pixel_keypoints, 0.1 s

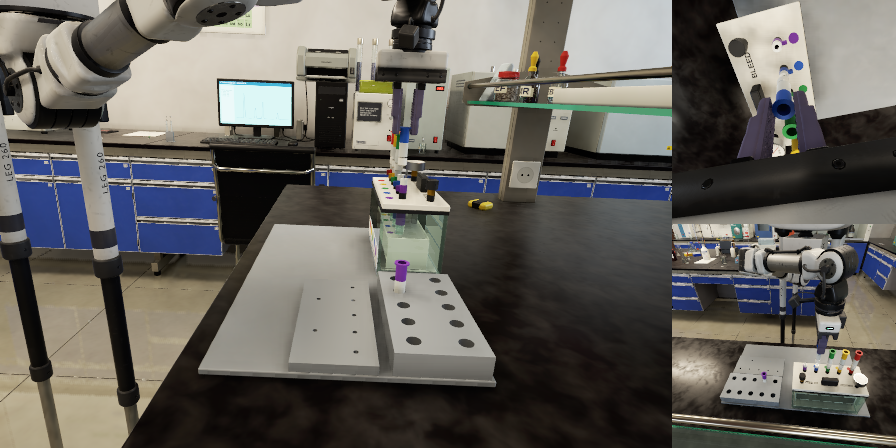R 118 -165 708, -4 95 30, -100 -4 0, 20. Base. Camera 302, 4 -95 -30

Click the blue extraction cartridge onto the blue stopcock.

R574246504573358504561358504 B500500500
